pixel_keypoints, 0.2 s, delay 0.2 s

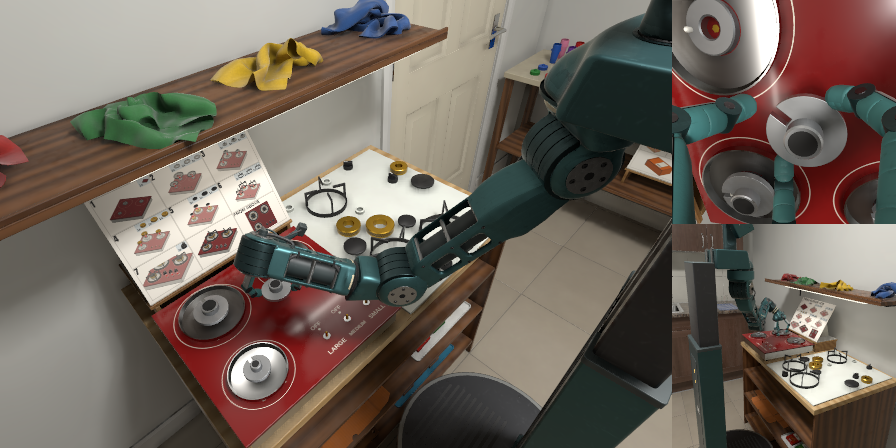R -139 128 918, 4 57 82, 16 81 -57, 66, tips 0 -33 150, 39 23 152, -39 23 152. Base. Camera 834, -6 -74 -67

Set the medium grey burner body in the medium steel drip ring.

R432513545435542529445576539t500500500i486491497m515492497 B500500500
